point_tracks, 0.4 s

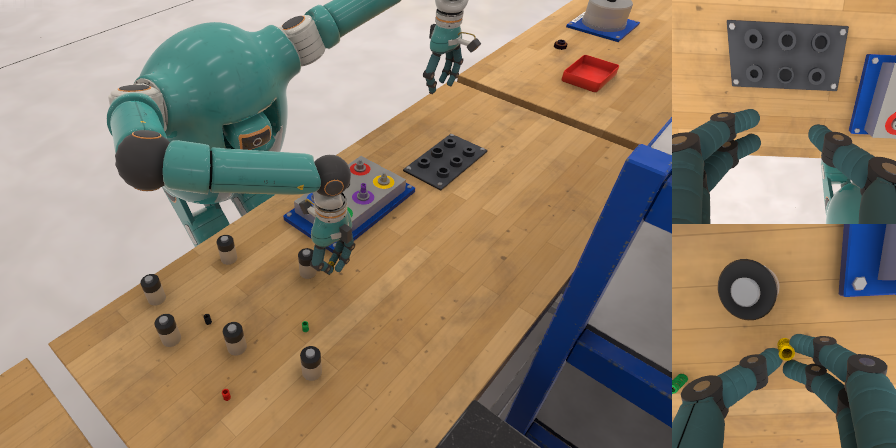R -7 84 1053, 1 72 70, 68 -52 52, 2, tips 0 -10 144, 12 13 147, -12 6 145. L 252 -343 1253, 1 71 70, -69 52 -51, 40, tips 0 29 145, 12 -28 147, -12 -27 146. Base. Camera 1700, -2 -72 -70
0: (330.3, 222.2, 0.969)
1: (327.7, 267.4, 1.047)
2: (335.1, 261.3, 1.058)
3: (0.000, -0.010, 0.144)
4: (0.012, 0.013, 0.147)
5: (-0.012, 0.006, 0.145)
10: (445.6, 33.9, 1.169)
11: (431.7, 86.5, 1.238)
12: (446.0, 77.3, 1.268)
13: (0.000, 0.029, 0.145)
14: (0.012, -0.028, 0.147)
15: (-0.012, -0.027, 0.146)
base: (0.000, 0.000, 0.000)

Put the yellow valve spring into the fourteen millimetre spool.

0: (350.3, 181.5, 1.006)
1: (346.7, 227.9, 1.084)
2: (353.1, 222.8, 1.095)
3: (0.000, -0.005, 0.142)
4: (0.012, 0.005, 0.144)
5: (-0.012, 0.007, 0.144)
10: (445.6, 34.0, 1.169)
11: (431.6, 86.7, 1.238)
12: (446.0, 77.4, 1.269)
